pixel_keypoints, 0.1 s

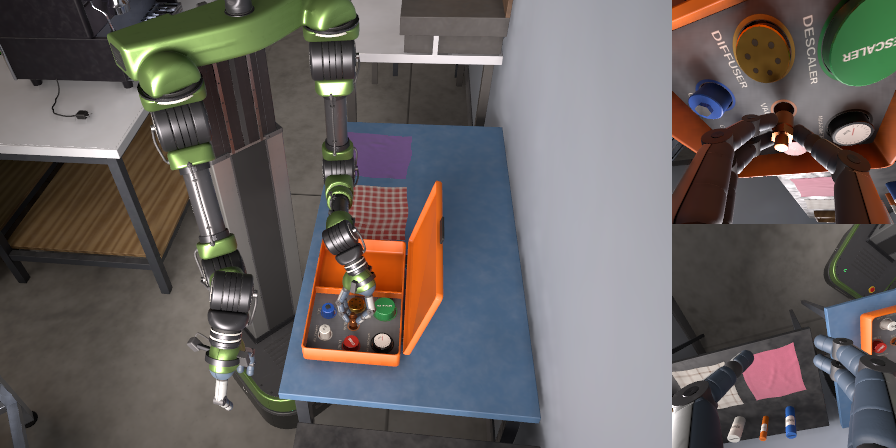R -204 333 1176, 5 71 70, 30 -68 67, 66, tips 0 -42 145, 12 41 147, -12 40 146. L 49 254 1558, -11 89 45, 89 29 -35, 14, tips 0 16 145, 12 -15 146, -12 -14 147. Base. Camera 1334, -5 -71 -70

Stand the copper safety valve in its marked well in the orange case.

R390691500t500500500i500500500m500500500 L522583503520640504513636501t500482492i500514494m500517493 B500500500
